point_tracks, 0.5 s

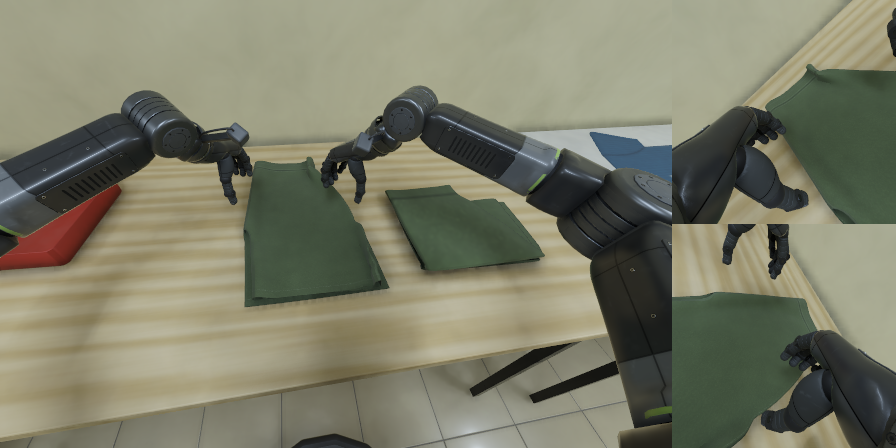R 14 -78 578, -8 72 69, -77 -48 42, 71, tips 15 4 124, 21 89 126, 3 89 126, -13 90 122, -27 90 109. L -217 -90 581, 6 66 75, -8 75 -66, 80, tips 15 1 124, 21 -94 125, 4 -94 125, -12 -95 122, -28 -95 107. Base. Head -9 36. Camera 460, 3 -70 -71
0: (347.2, 137.8, 0.495)
1: (357.6, 197.2, 0.559)
2: (326.3, 180.2, 0.597)
3: (0.015, 0.004, 0.124)
4: (0.021, 0.089, 0.126)
5: (0.003, 0.089, 0.126)
6: (-0.013, 0.090, 0.122)
7: (-0.027, 0.090, 0.109)
10: (218.3, 134.5, 0.491)
11: (231.6, 198.3, 0.548)
12: (246.1, 169.9, 0.614)
13: (0.015, 0.001, 0.124)
14: (0.021, -0.094, 0.125)
15: (0.004, -0.094, 0.125)
16: (-0.012, -0.095, 0.122)
17: (-0.028, -0.095, 0.107)
base: (0.000, 0.000, 0.000)
head: (-0.151, 0.621)

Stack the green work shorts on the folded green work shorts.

0: (344.8, 145.8, 0.515)
1: (349.7, 205.6, 0.570)
2: (327.4, 182.2, 0.625)
3: (0.015, 0.001, 0.124)
4: (0.021, 0.094, 0.126)
5: (0.004, 0.093, 0.126)
6: (-0.013, 0.093, 0.122)
7: (-0.028, 0.095, 0.107)
10: (228.2, 148.2, 0.499)
11: (241.0, 210.3, 0.553)
12: (253.5, 181.4, 0.621)
14: (0.021, -0.095, 0.125)
16: (-0.012, -0.094, 0.122)
17: (-0.027, -0.095, 0.107)
head: (-0.149, 0.621)
